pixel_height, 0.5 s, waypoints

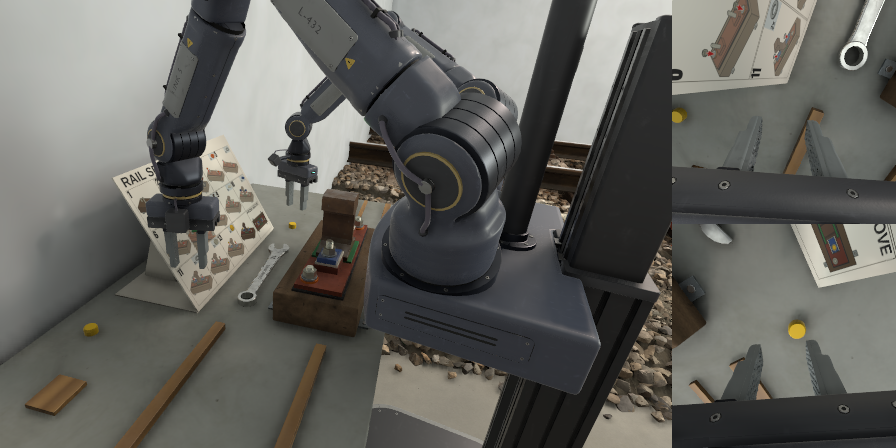R -83 429 1064, 1 100 -1, -81 1 58, 40. L -243 381 628, 0 100 0, 100 0 2, 40. Base. Camera 514, 3 42 91, 100 -8 0

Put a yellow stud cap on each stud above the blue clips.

R292209057501503501500 L092295078501488500500 B500500500
